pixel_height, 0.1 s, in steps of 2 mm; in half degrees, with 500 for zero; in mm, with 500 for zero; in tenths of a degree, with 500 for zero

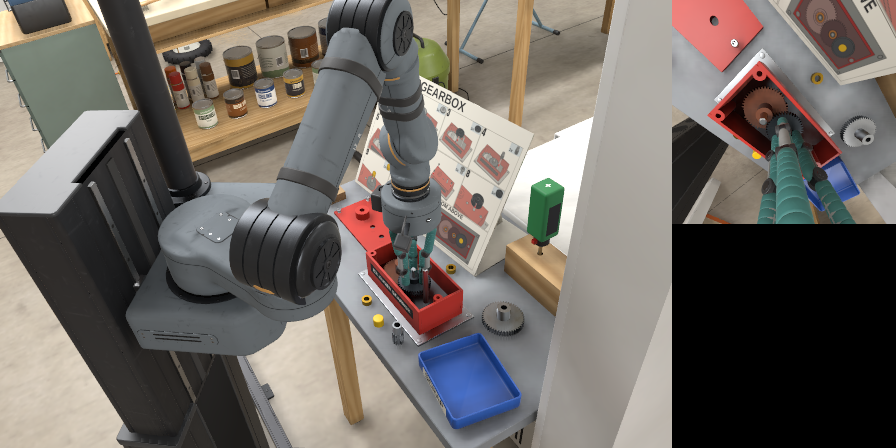R 55 801 786, 0 100 0, 88 0 47, 21. Base. Camera 1722, -7 64 76, 99 11 0

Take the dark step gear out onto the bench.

R413270465500500500479 B500500500
